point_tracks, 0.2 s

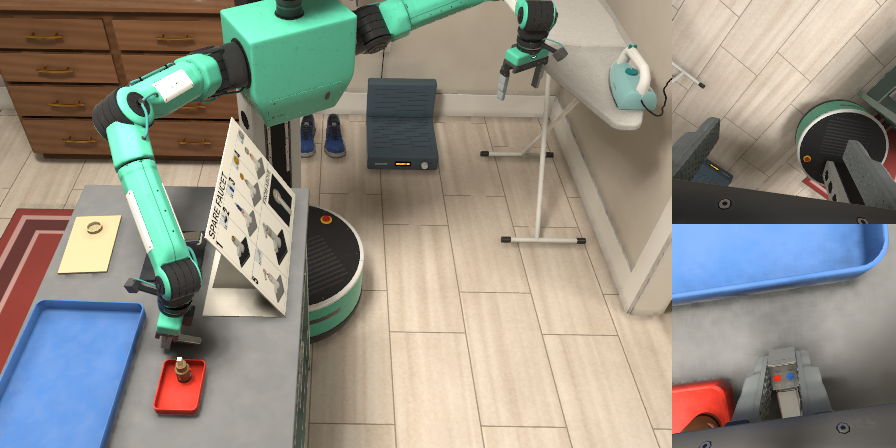R -373 251 1390, -29 68 68, 0 -71 71, 22. L 489 -362 1683, -1 71 70, -87 35 -36, 110. Base. Camera 1187, 1 -71 -70
0: (172.6, 304.7, 1.309)
1: (164.4, 344.6, 1.375)
2: (168.0, 328.8, 1.405)
10: (527.8, 47.2, 1.598)
11: (498.9, 94.4, 1.660)
12: (535.9, 81.4, 1.706)
base: (0.000, 0.000, 0.000)

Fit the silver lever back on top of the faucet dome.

0: (163.7, 290.0, 1.301)
1: (158.6, 327.1, 1.376)
2: (160.4, 319.7, 1.390)
10: (527.8, 47.1, 1.599)
11: (499.0, 94.4, 1.660)
12: (535.9, 81.3, 1.707)
